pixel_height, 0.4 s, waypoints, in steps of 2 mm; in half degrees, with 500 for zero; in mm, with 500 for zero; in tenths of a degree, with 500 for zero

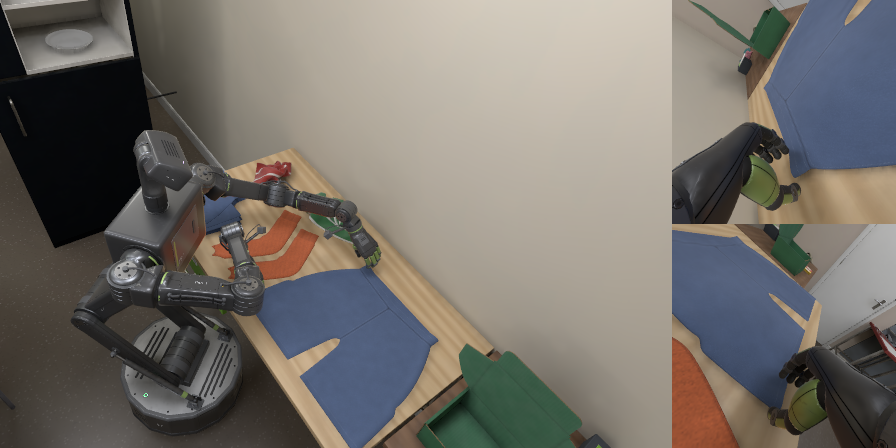R -104 1341 940, 0 100 0, 63 0 -77, 44, tips 15 18 124, 21 76 125, 4 76 125, -12 77 122, -27 79 109. L 293 1338 1105, 23 96 17, -61 0 79, 44, tips 15 -17 125, 21 -76 125, 4 -76 125, -12 -77 122, -27 -79 109. Base. Camera 2217, 10 72 69, 99 -14 0

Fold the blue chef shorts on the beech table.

R253295418500500500501t500500500i500500500m500499500r500500500l500500500 L363267420497501505499i500500500m500501500r500500500l500500500 B500500500
